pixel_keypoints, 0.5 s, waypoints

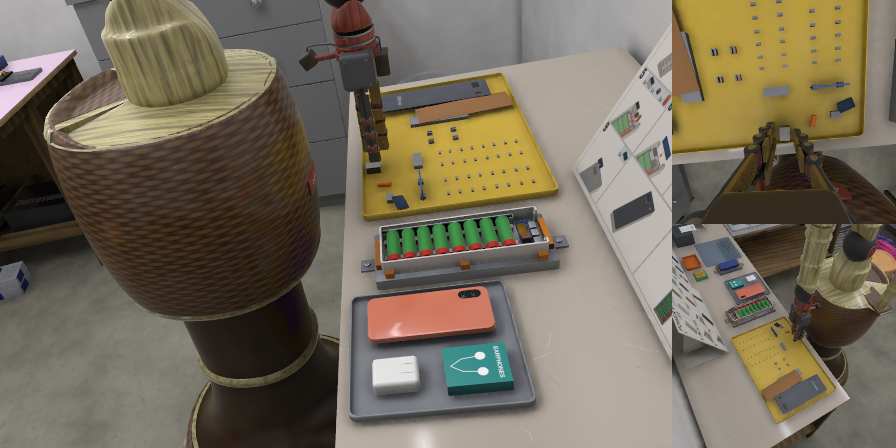R 66 -135 1027, 19 79 58, -9 60 -79, 27. Camera 1314, -19 -79 -58

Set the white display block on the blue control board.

R527307516540391515538413515
